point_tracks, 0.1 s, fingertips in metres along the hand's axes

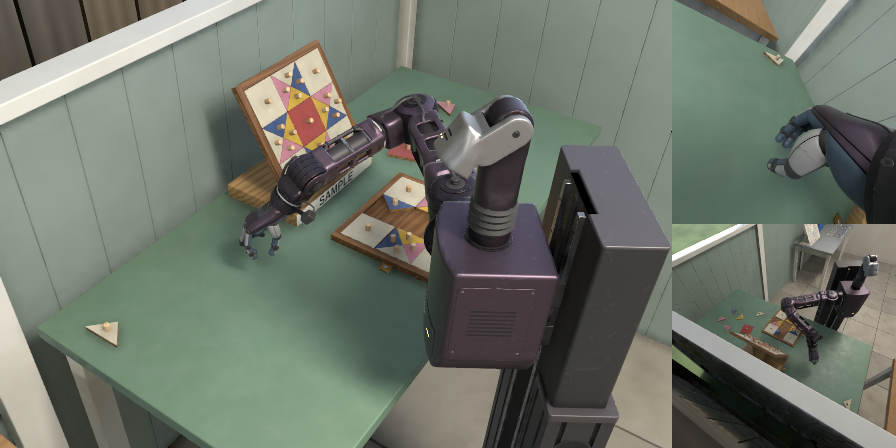R -151 57 1435, 0 78 63, -99 9 -12, 23, tips 13 22 105, 20 57 105, 6 57 105, -8 34 55, -18 33 50. Base. Camera 1011, 1 -78 -63
0: (258.1, 204.3, 1.360)
1: (272.3, 249.6, 1.438)
2: (251.6, 251.5, 1.433)
3 thumb: (0.013, 0.022, 0.105)
4 index: (0.020, 0.057, 0.105)
5 middle: (0.006, 0.057, 0.105)
6 ring: (-0.008, 0.034, 0.055)
7 little: (-0.018, 0.033, 0.050)
base: (0.000, 0.000, 0.000)

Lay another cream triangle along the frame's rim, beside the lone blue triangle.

0: (231.4, 212.9, 1.337)
1: (246.9, 258.4, 1.415)
2: (225.9, 260.3, 1.410)
7 little: (-0.018, 0.033, 0.049)
